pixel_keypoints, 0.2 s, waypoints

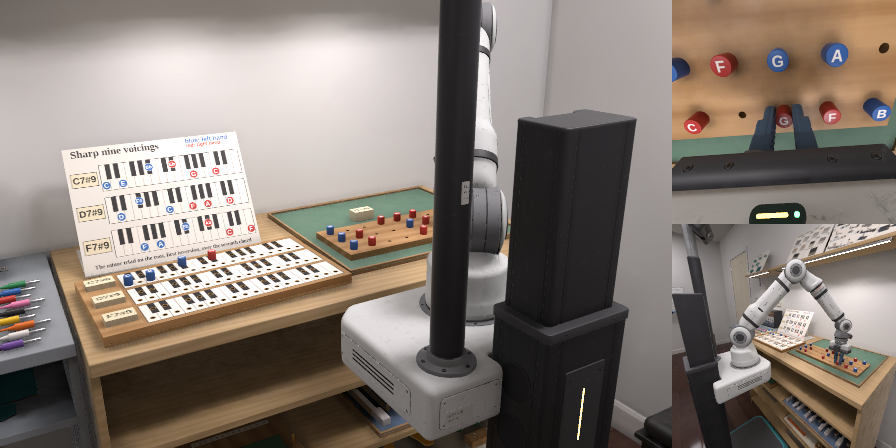R 306 -8 1671, 2 95 32, 88 -16 44, 17. Base. Camera 586, -2 -94 -33

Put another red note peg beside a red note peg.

R619412494615480497620479493 B500500500
